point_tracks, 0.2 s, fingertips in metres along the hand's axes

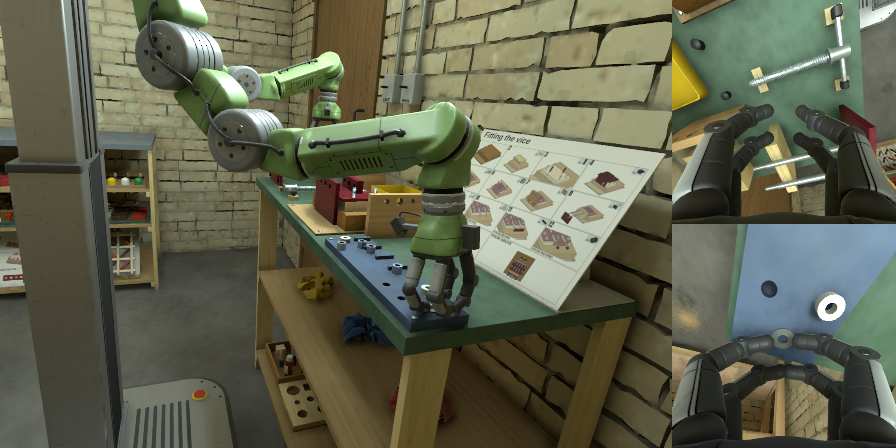R 156 130 598, 4 98 17, 72 -14 68, 17, tips 18 -17 131, 18 16 131, -18 6 130, -18 -6 130. L -40 -253 1357, -8 95 29, -100 -7 -4, 24, tips 18 20 147, 18 -20 147, -18 -20 147, -18 20 146. Base. Camera 1153, 8 -95 -29
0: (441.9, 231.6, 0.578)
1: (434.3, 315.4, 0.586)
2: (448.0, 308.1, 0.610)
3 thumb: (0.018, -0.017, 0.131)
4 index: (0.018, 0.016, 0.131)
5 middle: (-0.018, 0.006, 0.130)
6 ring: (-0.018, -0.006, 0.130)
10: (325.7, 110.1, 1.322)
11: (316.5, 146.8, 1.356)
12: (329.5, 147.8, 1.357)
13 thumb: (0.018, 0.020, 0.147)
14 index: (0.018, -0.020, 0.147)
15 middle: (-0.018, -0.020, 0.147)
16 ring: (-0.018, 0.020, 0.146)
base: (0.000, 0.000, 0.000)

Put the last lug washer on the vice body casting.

0: (442.1, 229.5, 0.577)
1: (437.3, 312.0, 0.590)
2: (445.5, 307.6, 0.604)
3 thumb: (0.018, -0.011, 0.128)
4 index: (0.018, 0.006, 0.126)
5 middle: (-0.018, -0.002, 0.126)
6 ring: (-0.018, 0.003, 0.126)
10: (325.8, 110.1, 1.322)
11: (316.4, 146.7, 1.355)
12: (329.6, 147.8, 1.357)
16 ring: (-0.018, 0.020, 0.147)
